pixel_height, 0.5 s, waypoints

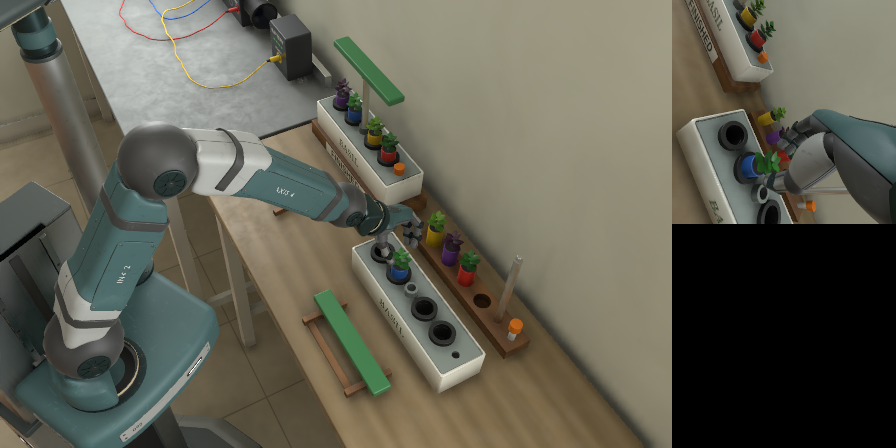R 127 1002 791, 22 96 -15, 67 -4 74, 42, tips 15 18 125, 21 75 126, 4 75 126. Base. Camera 1154, 0 76 65, 100 0 0

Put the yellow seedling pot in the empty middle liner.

R423211184492482494505t500498500i500502500m500503500 B500500500
